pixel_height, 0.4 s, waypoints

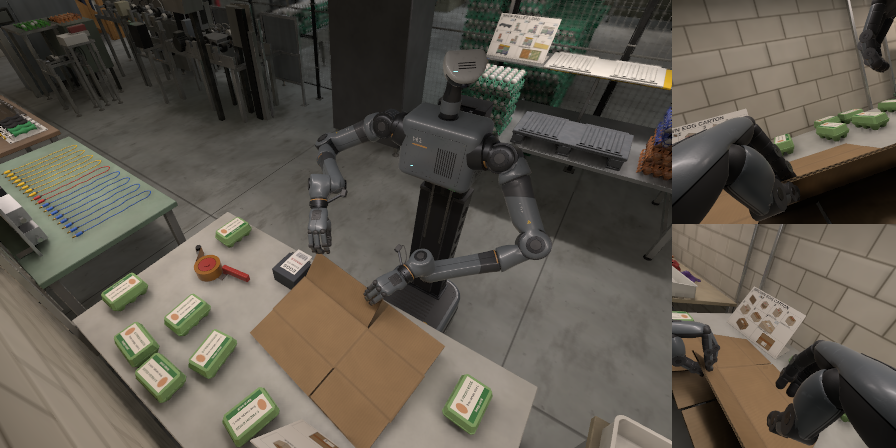R -63 888 837, 18 94 -28, -26 -23 -94, 28, tips 17 25 123, 26 70 124, 6 70 124, -15 71 121. L 70 994 704, -63 77 -4, 56 49 66, 0, tips 17 -28 123, 23 -41 121, 6 -44 123, -13 -47 121. Base. Camera 1154, -2 68 73, 100 4 0

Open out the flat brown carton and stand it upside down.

R336229367488524486502t500498500i500501500m500501500r500500500 L362287227510499493500t504474491i499510495m500506497r500502499 B500500500
